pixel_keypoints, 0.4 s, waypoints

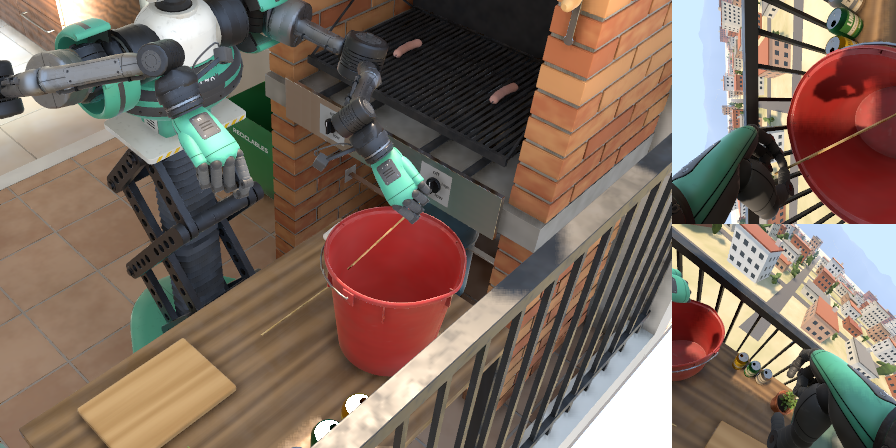R -179 -58 1191, -3 74 67, 72 48 -50, 34, tips 15 13 110, 16 81 111, 6 43 74, -10 40 66, -22 39 60. L 154 -27 1435, 55 42 72, -26 -73 63, 0, tips 18 -40 106, 19 -53 108, 6 -44 64, -10 -42 57, -22 -41 52. Camera 2017, 3 -75 -66

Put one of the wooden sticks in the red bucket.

R382351500t501500500i499501500m500500501r500500500l500500499 L526514541563537535565548536t500498498i501504498m500500500r500500500l501500500
